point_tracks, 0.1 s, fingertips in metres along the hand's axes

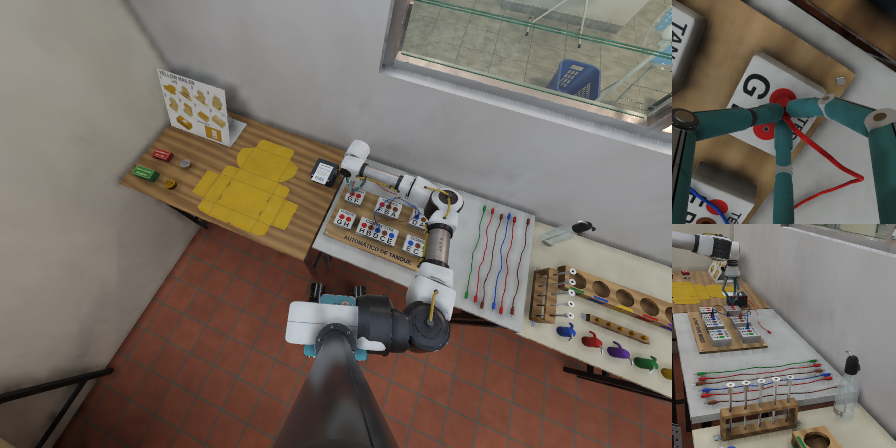R 84 -171 1163, 1 35 94, 38 -87 32, 4, tips 0 -7 199, 9 4 199, -7 4 199. Base. Camera 1109, 0 -36 -93
0: (353.5, 176.1, 1.051)
1: (351.0, 190.9, 1.160)
2: (352.7, 187.1, 1.167)
3 thumb: (0.000, -0.007, 0.199)
4 index: (0.009, 0.004, 0.199)
5 middle: (-0.007, 0.004, 0.199)
base: (0.000, 0.000, 0.000)

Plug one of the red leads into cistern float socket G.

0: (353.6, 178.1, 1.064)
1: (351.3, 192.4, 1.173)
2: (352.7, 189.2, 1.179)
3 thumb: (0.000, -0.002, 0.198)
4 index: (0.005, -0.003, 0.198)
5 middle: (-0.005, -0.001, 0.199)
